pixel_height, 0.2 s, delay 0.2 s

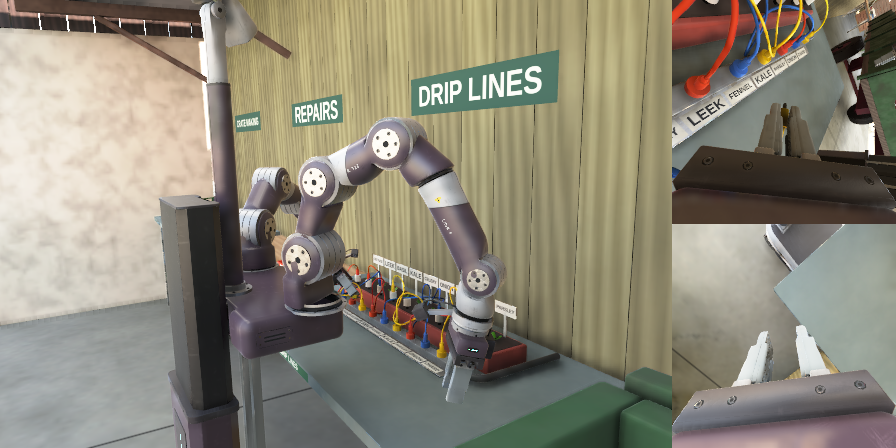R 196 455 842, -20 97 11, 6 -10 99, 32. L 40 506 1590, 47 51 -71, -37 -62 -69, 11. Base. Camera 636, -1 17 99, 100 4 0

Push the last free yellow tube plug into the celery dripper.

R452388181 L354284155483474517489 B500500500
